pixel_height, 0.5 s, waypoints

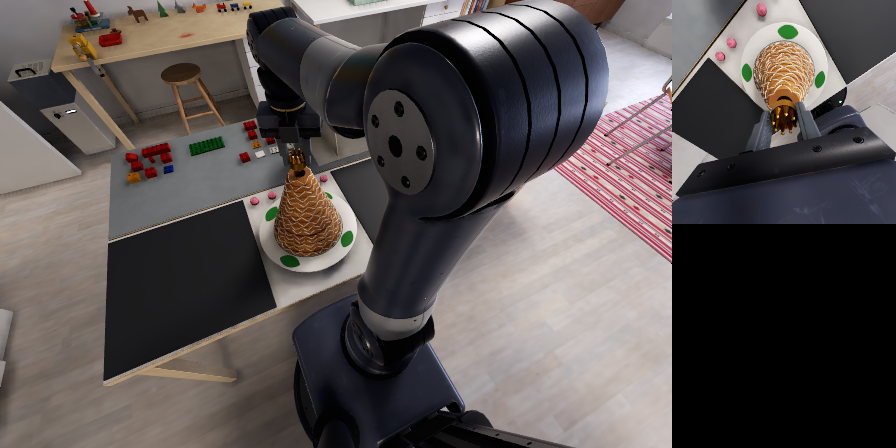R -83 392 420, 0 100 -1, 100 0 2, 35. Base. Camera 694, 0 84 54, 100 0 0

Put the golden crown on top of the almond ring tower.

R297162290500500500497 B500500500
